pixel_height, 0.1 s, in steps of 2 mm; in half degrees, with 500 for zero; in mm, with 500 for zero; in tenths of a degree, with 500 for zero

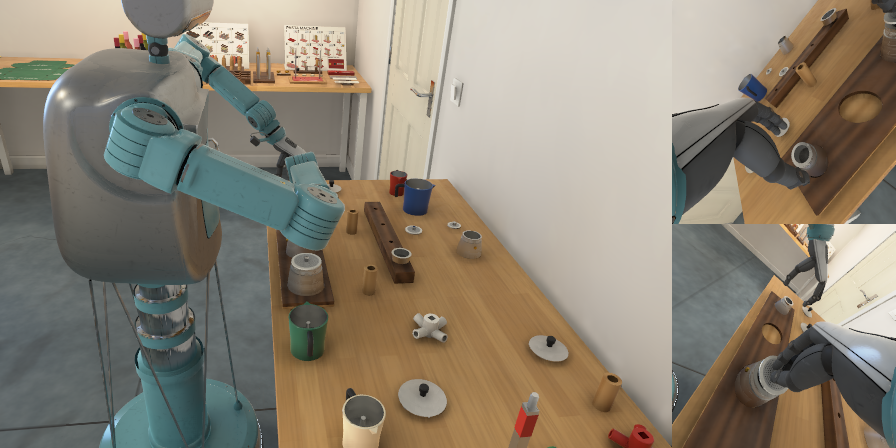R -61 631 1160, 0 100 0, 7 0 100, 3, tips 15 37 124, 21 54 125, 4 56 126. L -96 634 1434, 0 100 0, -100 0 7, 74, tips 15 -2 124, 21 -91 126, 4 -91 125. Base. Camera 1532, 2 48 88, 100 -5 0

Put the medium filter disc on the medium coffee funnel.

R299224448500500500497t500507498i500497499m500494498 L293180449500500500501t500501500i500500500m500500500 B500500500
